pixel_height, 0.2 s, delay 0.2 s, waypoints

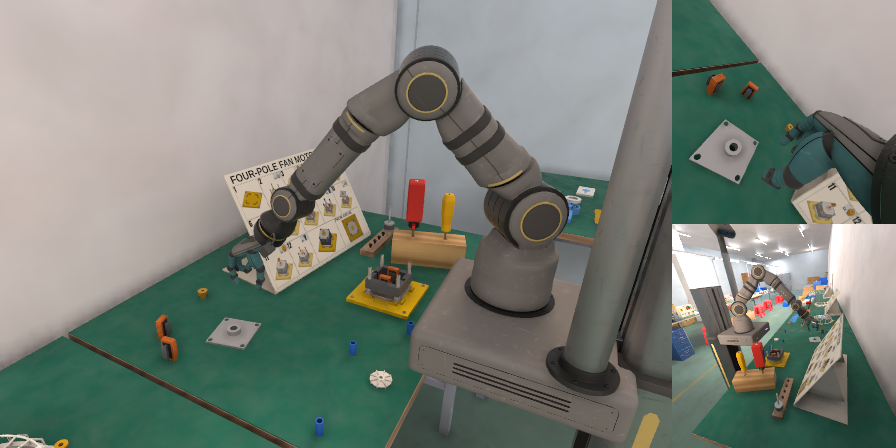R -177 474 787, 0 100 0, -91 0 42, 25, tips 12 13 104, 12 65 105, 6 37 62. Base. Camera 577, 0 40 92, 100 -1 0

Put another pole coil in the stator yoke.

R198303092490493504500t500500500i500500500m500500500 B501501500
